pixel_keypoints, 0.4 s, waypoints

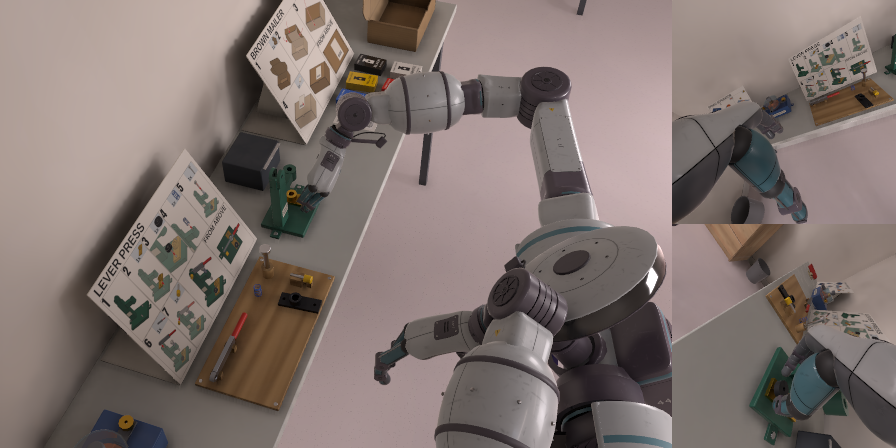R -68 -63 1930, -42 48 77, -31 73 -62, 22, tips 18 27 154, 23 85 155, 8 54 93. L 152 237 1262, 1 65 76, 100 4 -4, 119, tips 21 14 152, 30 -130 154, 6 -130 154. Base. Camera 1460, -1 -65 -76

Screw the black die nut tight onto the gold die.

R499430494482460493477475496t506509499i500500500m500500500 L598656500 B500500500
